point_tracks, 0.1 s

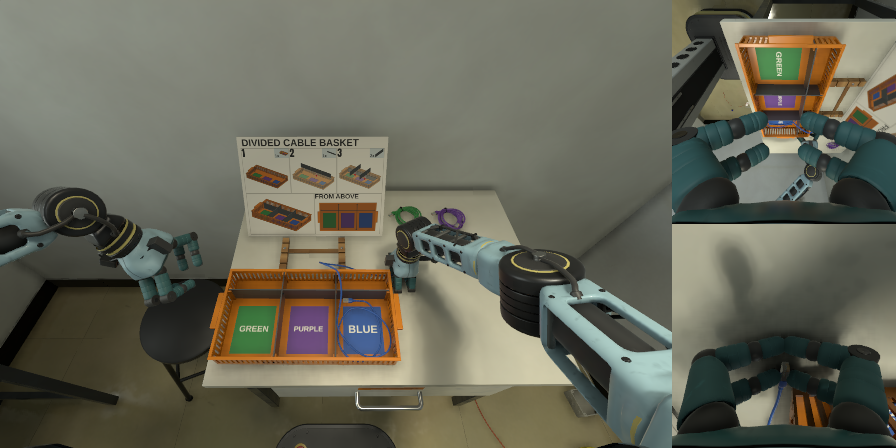R 180 159 846, 0 62 79, 4 79 -62, 0, tips 19 -6 108, 19 6 108, -19 10 106, -19 -11 107. L -272 105 562, 42 56 72, 0 -79 61, 27, tips 19 22 109, 19 -22 109, -19 -22 109, -19 22 109. Base. Head 0 52. Camera 1514, 0 -62 -79
0: (405.7, 256.2, 0.751)
1: (397.2, 275.1, 0.852)
2: (398.3, 281.4, 0.840)
3: (0.019, -0.006, 0.108)
4: (0.019, 0.006, 0.108)
5: (-0.019, 0.010, 0.106)
6: (-0.019, -0.011, 0.107)
10: (135.5, 246.4, 0.476)
11: (196.2, 266.8, 0.577)
12: (188.7, 289.2, 0.548)
13: (0.019, 0.022, 0.109)
14: (0.019, -0.022, 0.109)
15: (-0.019, -0.022, 0.109)
16: (-0.019, 0.022, 0.109)
base: (0.000, 0.000, 0.000)
head: (-0.001, 0.902)

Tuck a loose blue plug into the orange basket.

0: (408.7, 254.2, 0.745)
1: (399.1, 273.1, 0.846)
2: (400.1, 279.5, 0.833)
3: (0.019, -0.007, 0.108)
4: (0.019, 0.007, 0.107)
5: (-0.019, 0.012, 0.108)
10: (135.5, 246.4, 0.476)
11: (196.1, 266.8, 0.577)
12: (188.7, 289.2, 0.548)
15: (-0.019, -0.022, 0.108)
head: (-0.002, 0.903)
